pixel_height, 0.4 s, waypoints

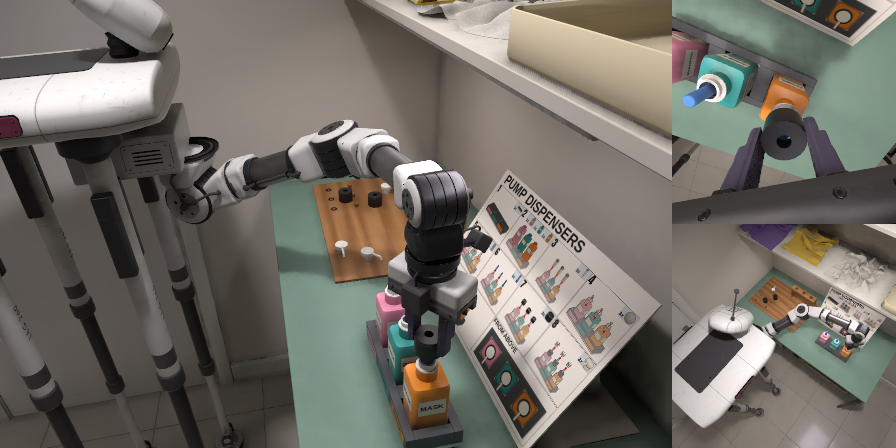R 99 512 524, 0 100 0, 71 0 -70, 40. Base. Camera 703, -3 52 86, 100 6 0

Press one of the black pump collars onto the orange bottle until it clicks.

R428344177500499499489 B500500500
